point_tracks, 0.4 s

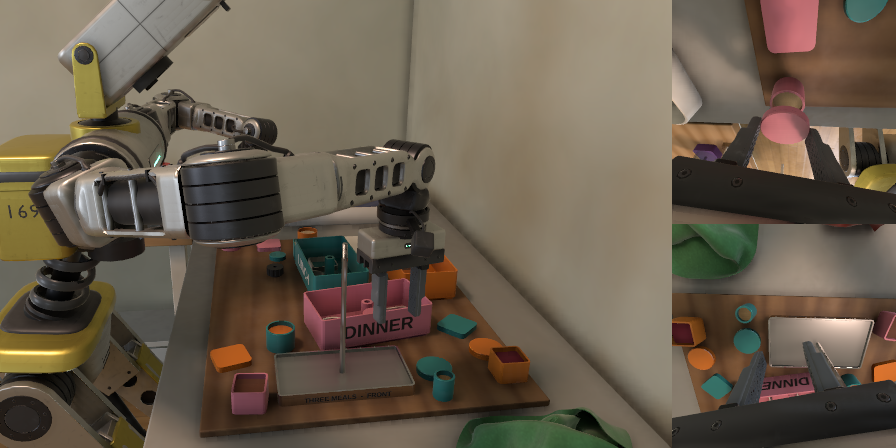R 86 121 814, -2 94 33, -92 12 -38, 45. L -248 -24 1341, -39 85 35, -11 33 -94, 54. Base. Camera 1310, 2 -94 -34
0: (401.1, 228.7, 0.774)
1: (416.3, 304.6, 0.827)
2: (375.7, 312.8, 0.802)
10: (245.4, 167.0, 1.299)
11: (223.5, 218.0, 1.306)
12: (232.6, 207.8, 1.376)
base: (0.000, 0.000, 0.000)

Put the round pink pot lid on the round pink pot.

10: (245.7, 169.6, 1.301)
11: (224.3, 219.8, 1.313)
12: (232.2, 210.9, 1.373)
